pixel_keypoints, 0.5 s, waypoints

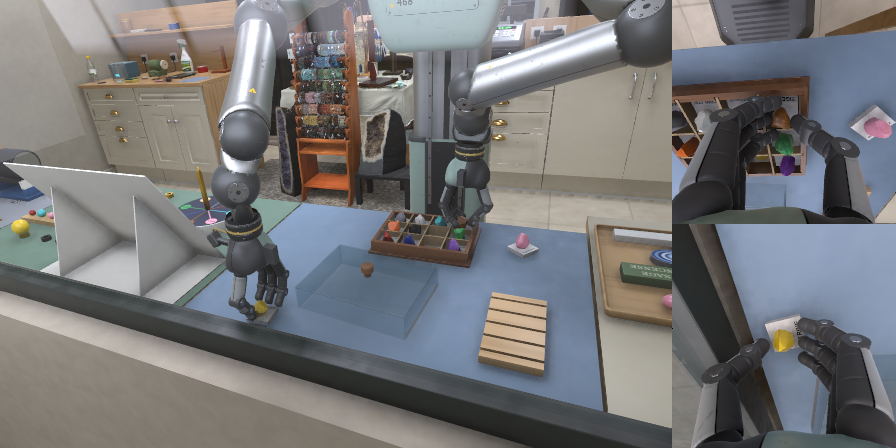R -138 145 795, 9 89 45, 48 -44 76, 33, tips 0 -26 145, 23 24 146, 0 24 147, -23 24 146. L 291 -12 990, 7 89 46, 84 20 -51, 20, tips 0 17 144, 23 -11 145, 0 -21 147, -23 -12 145. Base. Camera 1310, -9 -89 -45

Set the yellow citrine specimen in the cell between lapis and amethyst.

R412533501419625513428612489t500506499i500492500m500493499r500492500 L636401480643483473622473491t500511501i500487501m500494499r500488501 B500500500
